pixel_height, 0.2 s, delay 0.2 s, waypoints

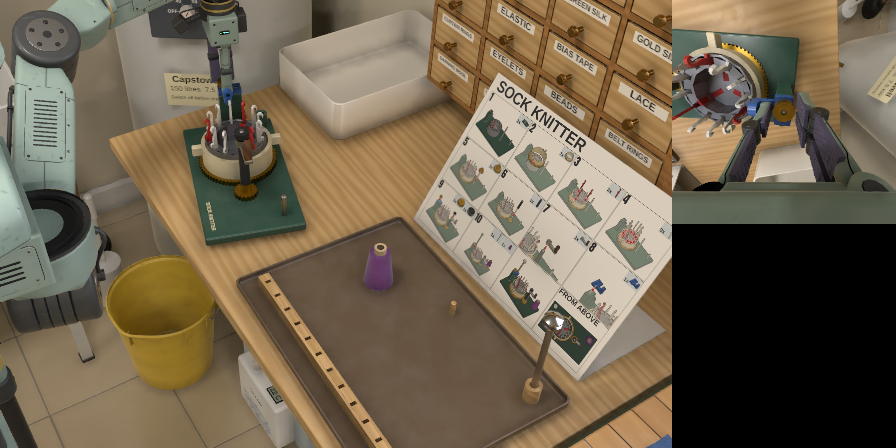R -199 873 1346, 0 100 0, -30 0 95, 31. Base. Camera 1016, 1 68 73, 100 -2 0

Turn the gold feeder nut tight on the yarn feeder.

R223077144500468500469 B499500500
